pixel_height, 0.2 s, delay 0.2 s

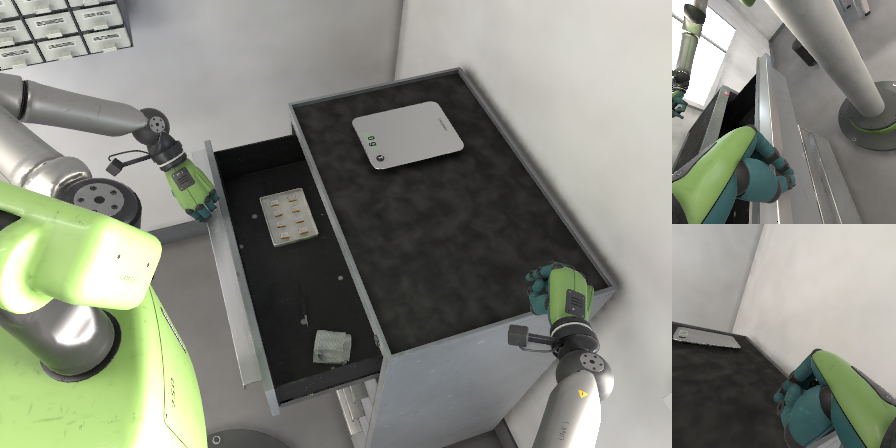R 346 809 467, -14 76 64, 36 -56 74, 0, tips 21 44 80, 18 48 125, 6 43 74, -10 40 66, -22 38 60. L -286 935 692, 17 98 11, -53 0 85, 0, tips 15 -40 125, 17 -50 125, 6 -45 63, -10 -43 56, -22 -42 51. Camera 1049, 0 81 58, 100 0 0

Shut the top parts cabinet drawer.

R532278240t500501501i500500500m500500500r500500500l500500500 L236207115501500499500t501488496i501508497m500500501r500501501l500501501
